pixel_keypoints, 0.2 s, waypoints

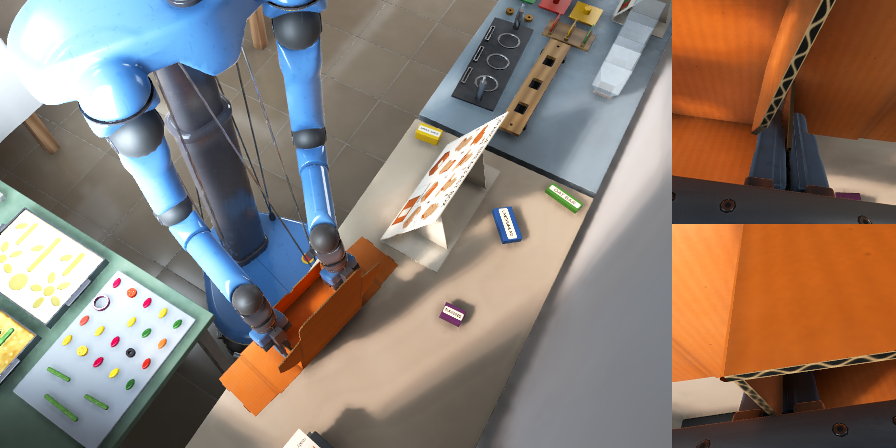R -133 339 1511, 37 70 61, 67 -66 35, 7. L 40 191 1576, 31 69 65, 71 -63 33, 7. Base. Camera 1507, -2 -49 -87

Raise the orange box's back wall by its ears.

R431655496449697497454689496 L498560499514597499510604500 B500500500
